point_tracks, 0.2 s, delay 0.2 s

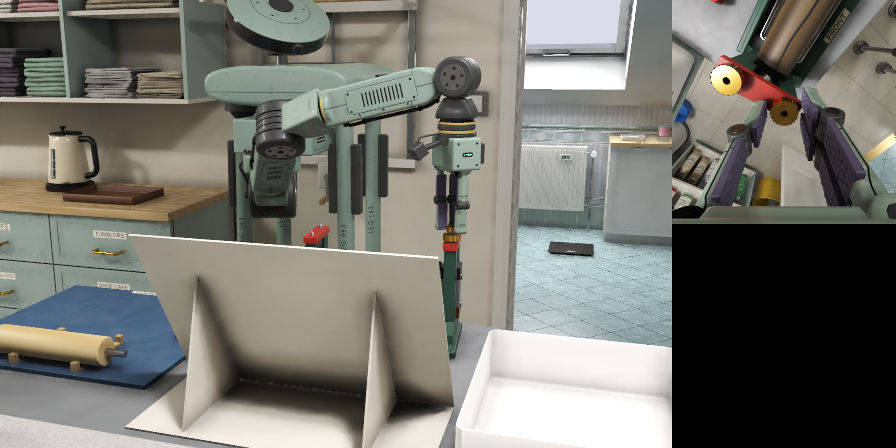R 205 -5 1304, 1 98 22, -31 -20 93, 33. Base. Camera 1358, -1 -98 -22
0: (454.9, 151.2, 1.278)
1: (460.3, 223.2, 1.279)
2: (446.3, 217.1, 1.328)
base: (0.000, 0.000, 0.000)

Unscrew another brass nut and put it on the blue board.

0: (455.0, 151.1, 1.278)
1: (458.6, 222.5, 1.284)
2: (448.2, 217.6, 1.324)
